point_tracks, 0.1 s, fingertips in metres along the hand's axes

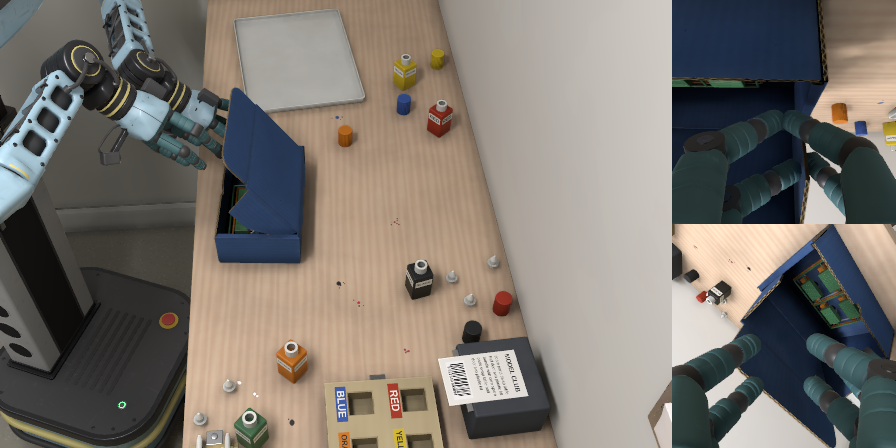R -218 -113 1219, 67 45 59, -59 -17 79, 32, tips 18 -24 131, 19 24 131, -19 23 131, -19 -24 131. L -161 -147 1404, 75 44 49, 1 -76 65, 0, tips 19 6 131, 19 -7 130, -19 6 122, -19 22 132. Base. Camera 1903, 0 -64 -77
0: (131.5, 108.4, 1.148)
1: (202.5, 151.7, 1.199)
2: (187.4, 148.5, 1.240)
3 thumb: (0.018, -0.024, 0.131)
4 index: (0.019, 0.024, 0.131)
5 middle: (-0.019, 0.023, 0.131)
6 ring: (-0.019, -0.024, 0.131)
10: (188.0, 106.2, 1.345)
11: (245.2, 136.7, 1.410)
12: (244.2, 144.4, 1.397)
13 thumb: (0.019, 0.006, 0.131)
14 index: (0.019, -0.007, 0.130)
15 middle: (-0.019, 0.006, 0.122)
16 ring: (-0.019, 0.022, 0.132)
base: (0.000, 0.000, 0.000)

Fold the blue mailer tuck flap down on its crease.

0: (136.1, 95.8, 1.142)
1: (207.3, 138.5, 1.196)
2: (188.2, 141.7, 1.233)
10: (188.2, 106.3, 1.345)
11: (245.3, 136.9, 1.410)
12: (244.3, 144.6, 1.397)
13 thumb: (0.019, 0.004, 0.130)
14 index: (0.019, -0.003, 0.129)
15 middle: (-0.019, 0.008, 0.121)
16 ring: (-0.019, 0.018, 0.131)
